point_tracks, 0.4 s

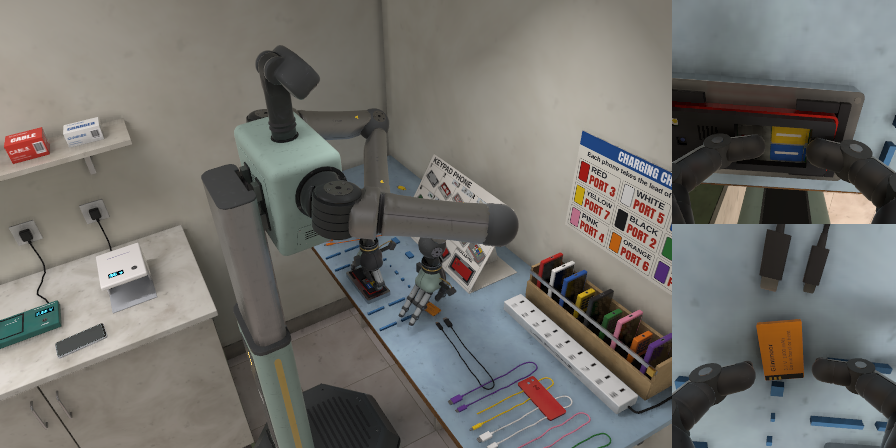R 290 245 1632, 9 80 59, -79 42 -45, 38, tips 0 -29 129, 23 103 129, 0 27 131, -23 100 131. L 118 191 1740, 11 79 60, 43 51 -75, 27, tips 0 24 129, 23 -94 136, 0 -20 131, -23 -94 136. Base. Camera 2066, -10 -80 -59
0: (430.6, 273.9, 1.562)
1: (436.6, 298.8, 1.645)
2: (423.2, 307.9, 1.619)
3: (0.000, -0.029, 0.129)
4: (0.023, 0.103, 0.129)
5: (0.000, 0.027, 0.131)
6: (-0.023, 0.100, 0.131)
10: (368.9, 253.8, 1.668)
11: (374.8, 286.1, 1.723)
12: (367.9, 277.6, 1.758)
13: (0.000, 0.024, 0.129)
14: (0.023, -0.094, 0.136)
15: (0.000, -0.020, 0.131)
16: (-0.023, -0.094, 0.136)
base: (0.000, 0.000, 0.000)

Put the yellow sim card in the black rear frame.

0: (430.6, 273.9, 1.562)
1: (436.7, 298.8, 1.645)
2: (423.2, 308.0, 1.619)
3: (0.000, -0.028, 0.129)
6: (-0.023, 0.103, 0.128)
10: (368.9, 253.1, 1.666)
11: (375.4, 286.2, 1.717)
12: (367.4, 276.3, 1.758)
13: (0.000, 0.031, 0.130)
14: (0.023, -0.096, 0.134)
15: (0.000, -0.024, 0.131)
16: (-0.023, -0.096, 0.134)
